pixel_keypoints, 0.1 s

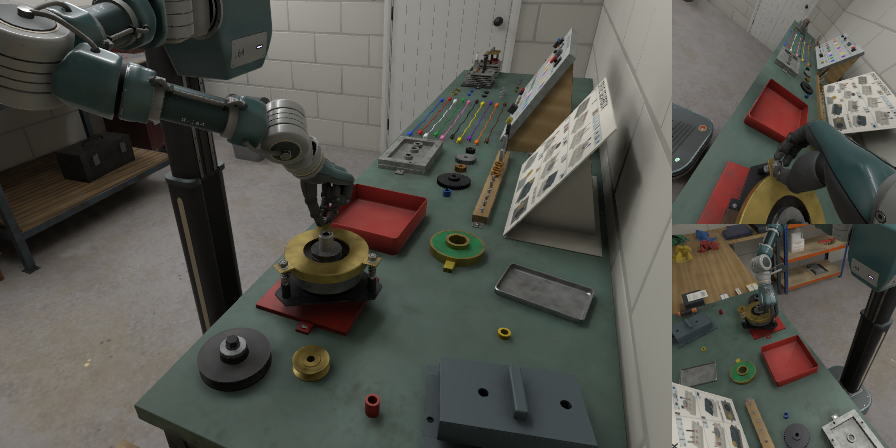R -24 -14 835, 2 86 50, 57 -42 70, 5, tips 15 37 124, 24 58 125, 6 57 125, -10 43 56, -22 42 51. Base. Camera 534, -2 -86 -51

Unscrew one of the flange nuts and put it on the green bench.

R484397502486491503487483502t502514495i498493497m500495498r500500500l500500500 B500500500
